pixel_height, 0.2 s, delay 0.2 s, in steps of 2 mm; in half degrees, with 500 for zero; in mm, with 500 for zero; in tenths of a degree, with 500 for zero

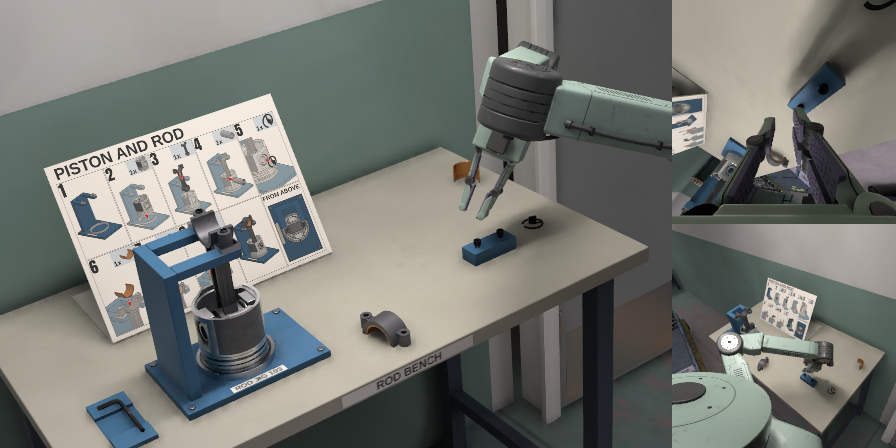R 140 854 1627, -45 87 -21, 85 35 -39, 22. Base. Camera 1711, -5 47 88, 99 11 0

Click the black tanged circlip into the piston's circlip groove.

R504193423486559474500
